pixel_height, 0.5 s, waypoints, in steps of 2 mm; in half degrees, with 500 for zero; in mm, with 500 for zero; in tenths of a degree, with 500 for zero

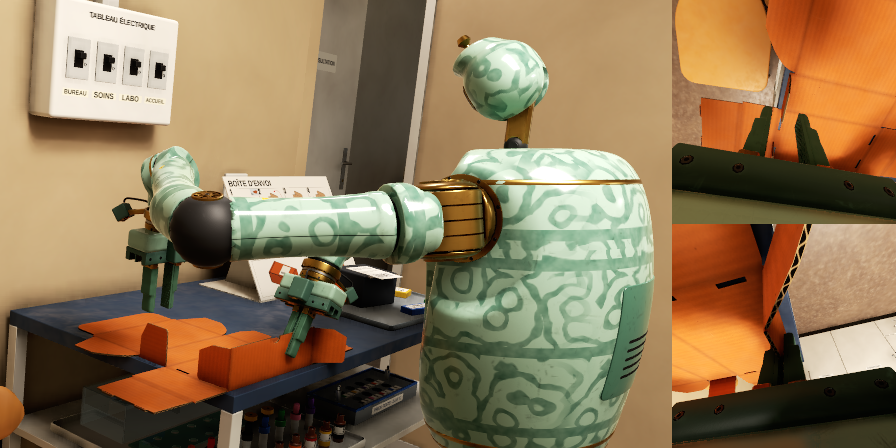R -33 395 1273, -26 88 -39, 82 -1 -57, 3. L -251 331 1241, -2 100 6, 58 -3 81, 29. Base. Camera 1317, 2 14 99, 99 -12 0

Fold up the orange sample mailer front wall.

R287349459501501500498 L151299492495500501500 B500500500
